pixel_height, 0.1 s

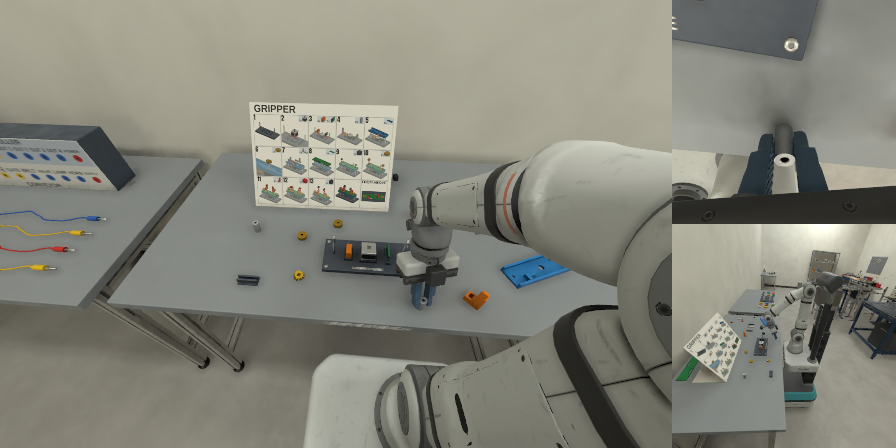R 188 497 238, 6 94 -33, 98 0 19, 17. Base. Camera 524, 0 73 68, 100 0 0

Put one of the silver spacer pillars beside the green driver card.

R421298028500500500491 B500500500
